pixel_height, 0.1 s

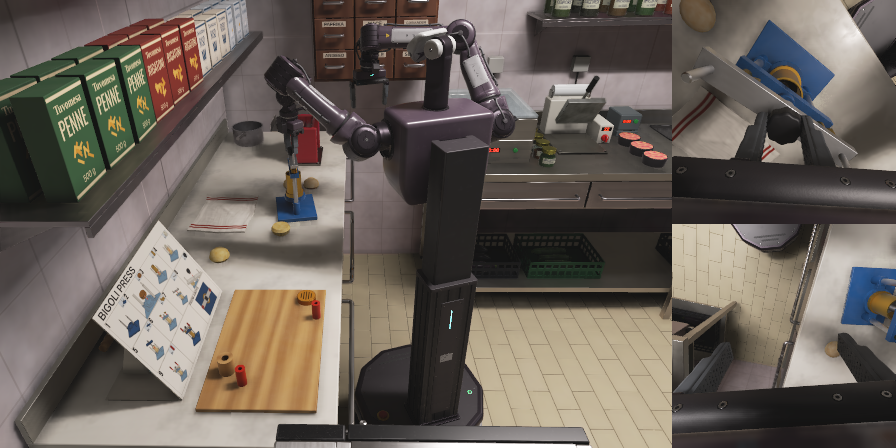R 109 543 1779, 0 100 0, -96 0 -28, 110. L -185 707 1748, 0 100 0, 65 0 -76, 33. Base. Camera 973, -1 51 86, 100 2 0

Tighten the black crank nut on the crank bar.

R368102430500500500500 L291148266500509500468 B500500500
